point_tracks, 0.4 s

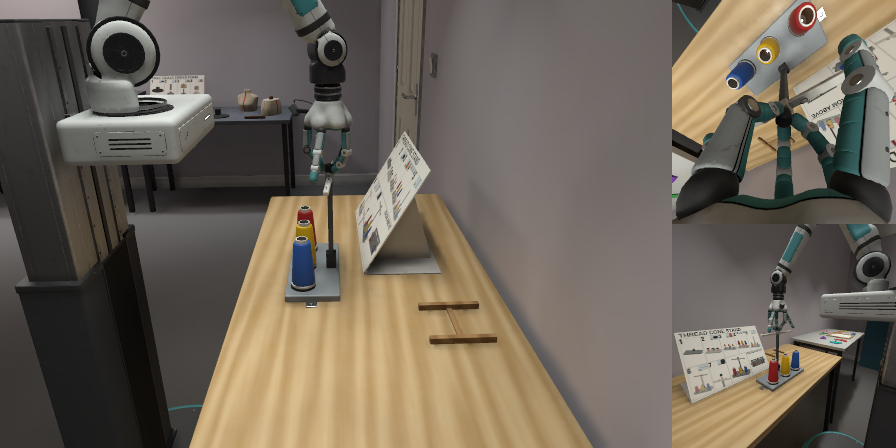R -15 -133 1130, 1 92 39, 100 -1 0, 14, tips 0 -14 146, 89 -29 145, 9 12 146, -9 13 146, -99 -32 141. Base. Camera 589, -2 -92 -39
0: (327.3, 111.8, 1.083)
1: (320.9, 164.9, 1.130)
2: (335.7, 164.7, 1.129)
3: (0.000, -0.014, 0.146)
4: (0.089, -0.029, 0.145)
5: (0.009, 0.012, 0.146)
6: (-0.009, 0.013, 0.146)
7: (-0.099, -0.032, 0.141)
base: (0.000, 0.000, 0.000)

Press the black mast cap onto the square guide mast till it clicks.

0: (327.1, 116.8, 1.087)
1: (323.6, 169.4, 1.134)
2: (332.4, 169.3, 1.134)
3: (0.000, 0.006, 0.132)
4: (0.090, -0.029, 0.145)
5: (-0.004, -0.002, 0.135)
6: (0.004, -0.001, 0.135)
7: (-0.100, -0.032, 0.140)
